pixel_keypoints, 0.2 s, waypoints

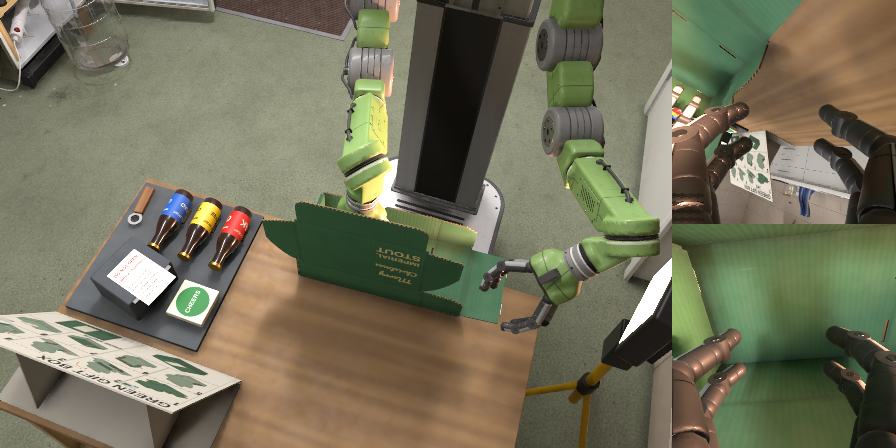R 48 42 1257, 0 56 83, 94 28 -19, 76, tips 18 -46 147, 18 46 147, -18 46 147, -18 -46 147. L 298 144 1106, -65 50 58, 40 87 -30, 62, tips 18 39 147, 18 -39 147, -18 -39 147, -18 38 147. Base. Camera 1910, -1 -56 -83

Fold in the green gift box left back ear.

R530490507505529507551550506t500500500i500500500m500500500r500500500 L716570500685647511656599505t500496500i500504500m500504500r500496500 B500500500
